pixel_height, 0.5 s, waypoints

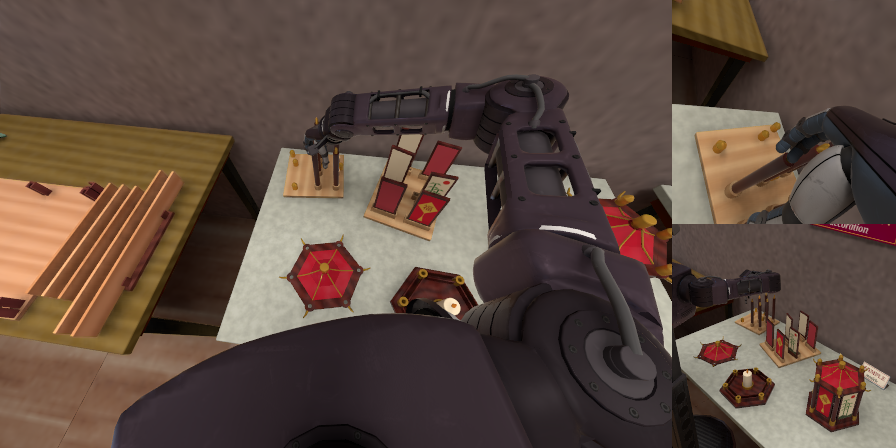R -50 455 448, 0 100 0, -60 0 80, 55, tips 13 5 104, 20 73 106, 5 73 106, -9 34 55, -19 34 49. Base. Camera 692, 0 88 47, 100 0 0

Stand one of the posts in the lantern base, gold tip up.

R335139242501504500501t500500500i500500500m500501500r500500499l500500500 B500500500
